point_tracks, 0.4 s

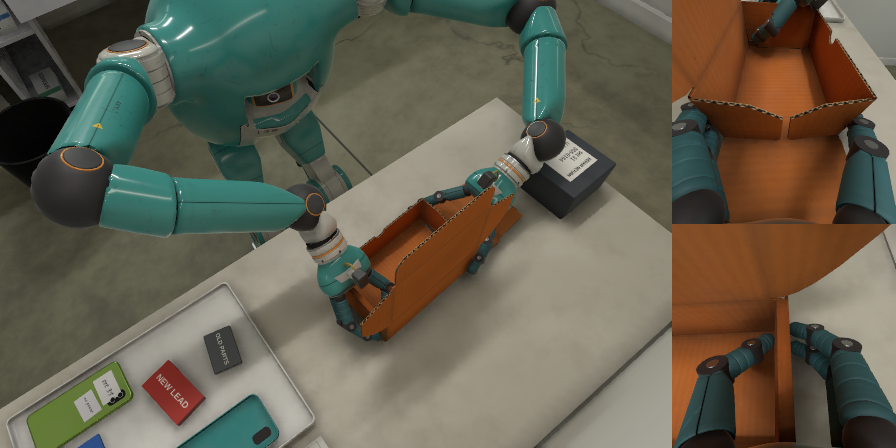R 68 166 788, 51 82 28, -76 58 -30, 14, tips 0 -18 144, 12 13 147, -12 13 147. L 194 22 863, -68 71 18, -59 -68 44, 126, tips 0 77 145, 12 -80 143, -12 -74 146. Base. Camera 794, -5 -51 -86
0: (339.7, 266.3, 0.754)
1: (384.0, 317.5, 0.793)
2: (368.8, 330.7, 0.783)
3: (0.000, -0.018, 0.144)
4: (0.012, 0.013, 0.147)
5: (-0.012, 0.013, 0.147)
10: (492.3, 187.1, 0.842)
11: (416.0, 208.1, 0.896)
12: (471.7, 264.2, 0.831)
13: (0.000, 0.077, 0.145)
14: (0.012, -0.080, 0.143)
15: (-0.012, -0.074, 0.146)
base: (0.000, 0.000, 0.000)

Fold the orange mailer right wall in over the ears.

0: (339.6, 266.6, 0.754)
1: (384.1, 317.7, 0.793)
2: (368.5, 331.2, 0.783)
3: (0.000, -0.019, 0.143)
5: (-0.012, 0.012, 0.147)
10: (492.2, 187.0, 0.842)
11: (416.7, 208.9, 0.895)
12: (470.8, 263.3, 0.832)
13: (0.000, 0.068, 0.148)
14: (0.012, -0.076, 0.145)
15: (-0.012, -0.065, 0.149)
